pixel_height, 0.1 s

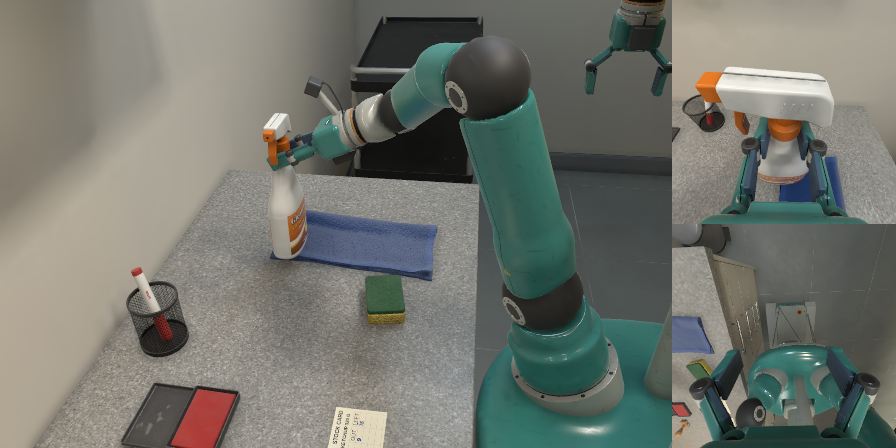R 474 428 968, 0 100 0, 98 0 -21, 96. L -125 492 921, -89 41 19, 21 1 98, 31. Camera 728, -3 57 82, 100 5 0

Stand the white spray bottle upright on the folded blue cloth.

R621092300500500500500 L310149236501500501469
